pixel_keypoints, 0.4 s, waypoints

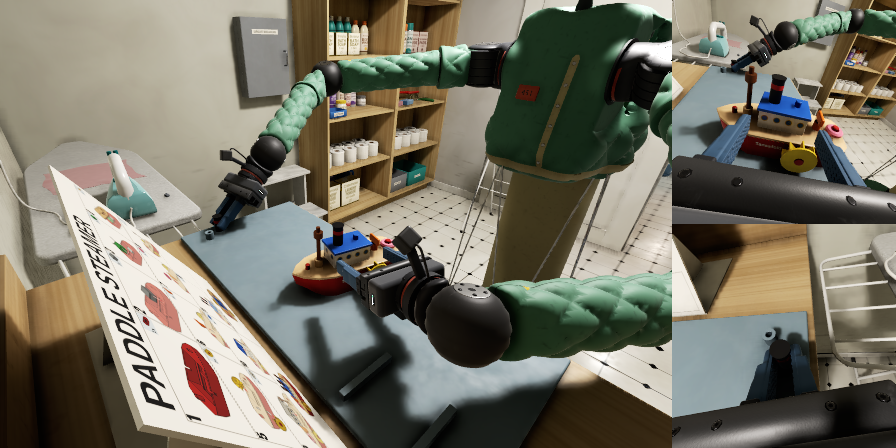R -272 -3 773, -50 83 -26, -79 -30 53, 17. L 50 61 542, -45 -24 86, 89 -22 40, 78. Camera 1300, 1 -88 -48

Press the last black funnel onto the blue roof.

R412436502386498508381494496 L577598500
